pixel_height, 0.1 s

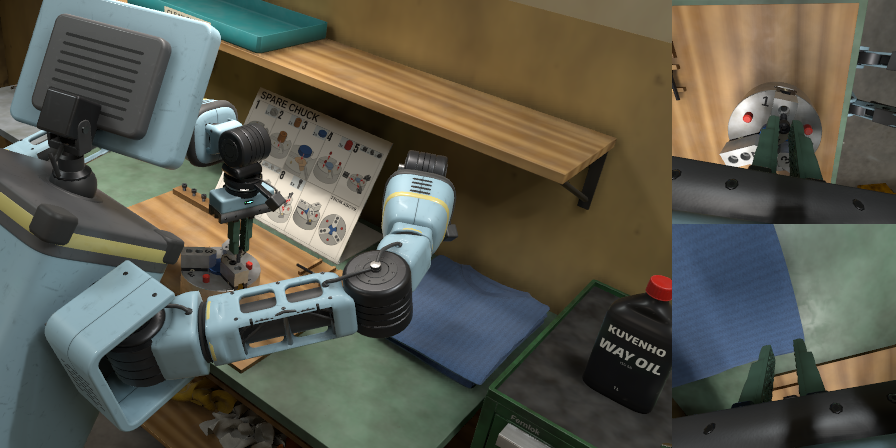R 215 732 1108, 0 100 -1, -68 0 -73, 22. L -102 733 1146, 0 100 0, -80 0 -60, 12. Base. Camera 893, 6 50 86, 99 -11 0

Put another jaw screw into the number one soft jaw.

R405271161 L238245159500500500488 B500500500
